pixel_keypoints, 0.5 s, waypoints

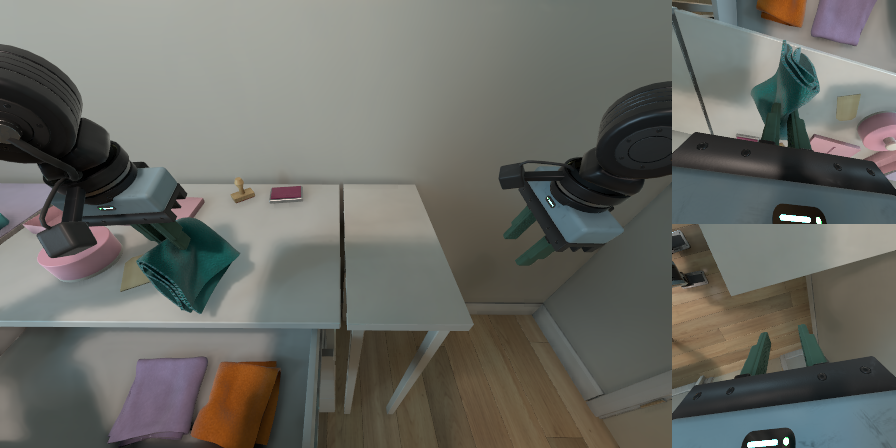R 301 36 403, -1 60 80, 1 -80 60, 40. L -241 25 367, 7 58 81, -100 5 5, 11. Base. Head 0 42. Camera 1243, 0 -74 -67

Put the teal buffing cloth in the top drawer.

R738455501 L082563176158630271179629272 B500500500
